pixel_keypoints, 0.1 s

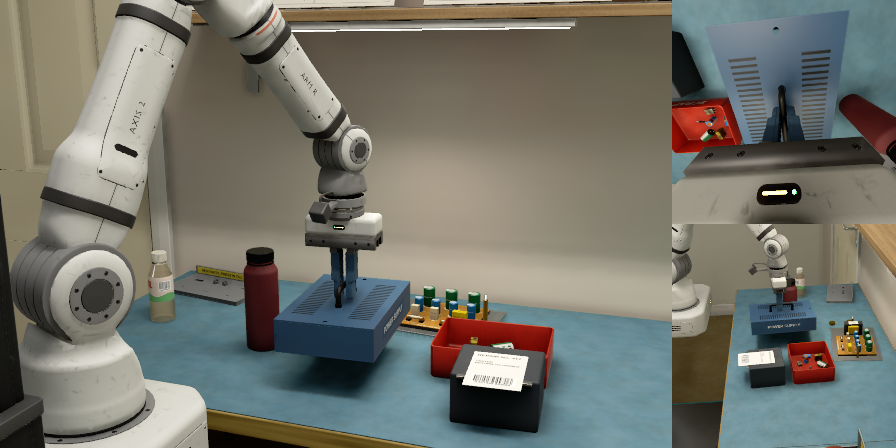R 14 102 1286, 2 97 25, -95 -6 30, 8. Base. Camera 546, -2 -97 -24

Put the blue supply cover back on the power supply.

R517463514525573515512573511
